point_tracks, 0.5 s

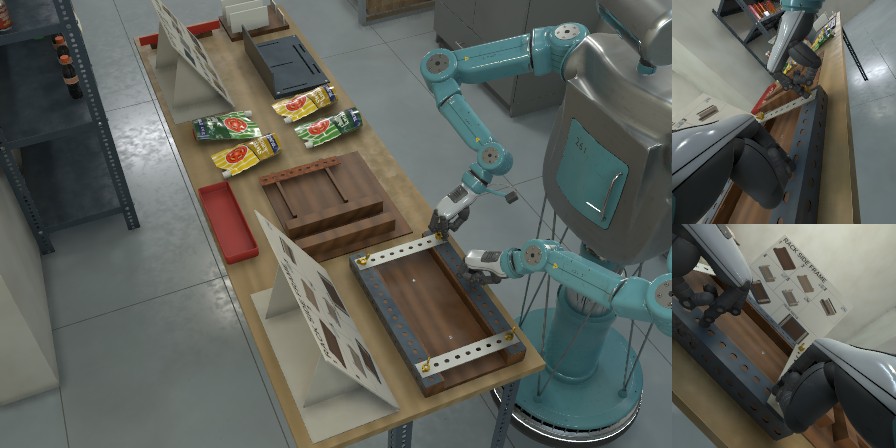R 260 30 1753, -12 76 64, -88 22 -43, 0, tips 21 44 80, 18 44 123, 6 44 75. L 311 136 1662, -13 64 75, 88 43 -22, 0, tips 21 -44 80, 18 -45 124, 6 -44 75. Base. Camera 2178, -3 -71 -70
0: (454.2, 196.4, 1.676)
1: (446.3, 234.6, 1.757)
2: (439.6, 236.4, 1.749)
3: (0.021, 0.044, 0.080)
4: (0.018, 0.044, 0.123)
5: (0.006, 0.044, 0.075)
10: (486.3, 250.0, 1.572)
11: (475.2, 284.4, 1.660)
12: (467.2, 280.4, 1.665)
13: (0.021, -0.044, 0.080)
14: (0.018, -0.045, 0.124)
15: (0.006, -0.044, 0.075)
base: (0.000, 0.000, 0.000)

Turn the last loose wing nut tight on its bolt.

0: (444.4, 188.4, 1.698)
1: (437.1, 226.5, 1.778)
2: (430.3, 228.3, 1.770)
3: (0.022, 0.044, 0.081)
4: (0.017, 0.050, 0.126)
10: (485.5, 252.9, 1.579)
11: (475.1, 287.3, 1.666)
12: (467.1, 283.5, 1.671)
13: (0.021, -0.044, 0.081)
14: (0.016, -0.054, 0.127)
